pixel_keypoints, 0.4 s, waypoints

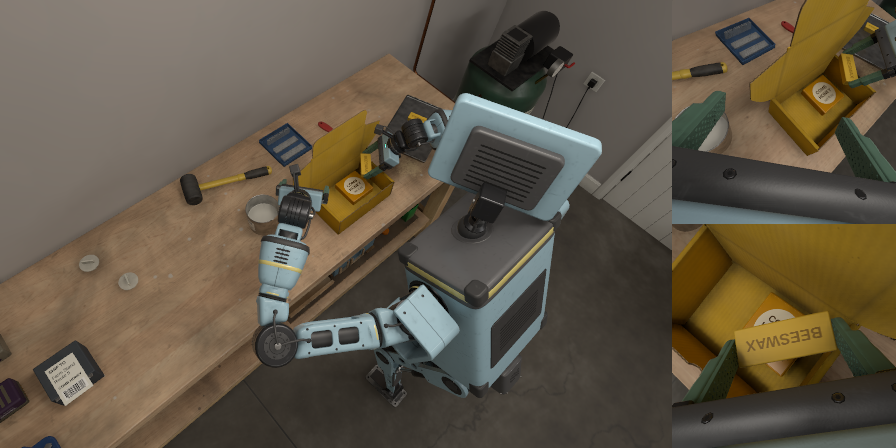R 107 -205 1547, -67 38 64, -1 -86 50, 89. L -87 -105 1278, 6 -37 93, 99 16 0, 110. Base. Camera 2234, 7 -50 -86

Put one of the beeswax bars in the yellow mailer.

R532401480517456474502423465 L463463500491449500446438500 B500500500
